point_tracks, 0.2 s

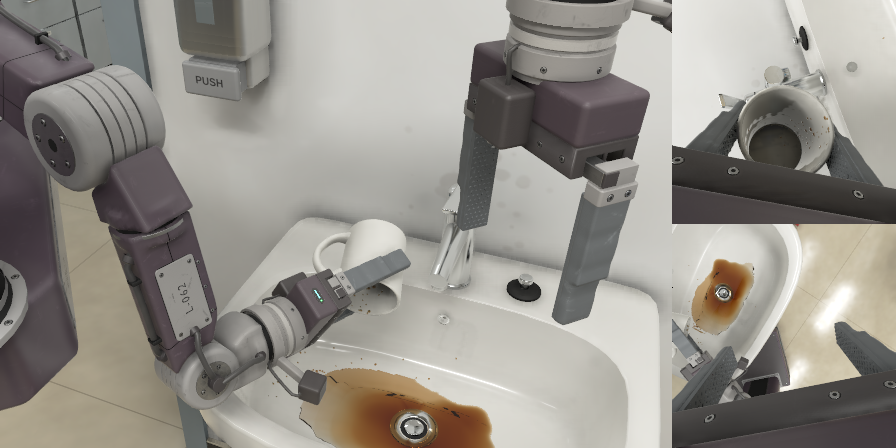R 134 22 481, 0 83 55, 39 51 -77, 110. L 56 68 810, 75 -29 60, -39 54 75, 79. Camera 1422, 0 -83 -55
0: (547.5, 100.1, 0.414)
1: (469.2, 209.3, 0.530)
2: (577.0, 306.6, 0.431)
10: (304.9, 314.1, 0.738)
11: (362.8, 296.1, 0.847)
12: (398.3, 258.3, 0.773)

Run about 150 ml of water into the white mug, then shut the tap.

0: (547.1, 99.9, 0.414)
1: (469.1, 209.3, 0.530)
2: (576.9, 306.3, 0.431)
10: (310.3, 309.1, 0.732)
11: (362.6, 295.9, 0.844)
12: (395.9, 255.2, 0.785)
